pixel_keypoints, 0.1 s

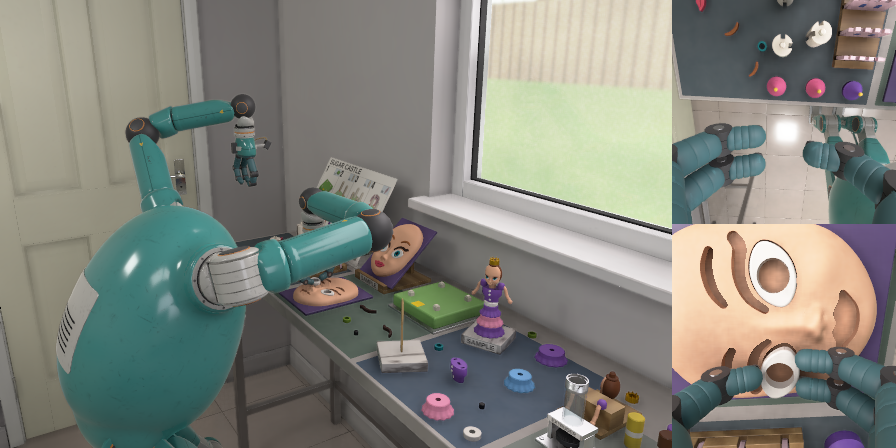R -60 162 1639, 1 95 30, -87 16 -47, 23, tips 0 -24 130, 12 16 131, -12 16 131. L -267 -117 1780, 1 95 30, 50 25 -83, 26, tips 0 22 129, 12 -21 130, -12 -21 130. Base. Camera 675, -1 -95 -30

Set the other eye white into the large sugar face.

R477527501483586499473589503t500505498i500498499m500498499 L409382500413443502409439498t500500500i500500500m500500500 B500500500
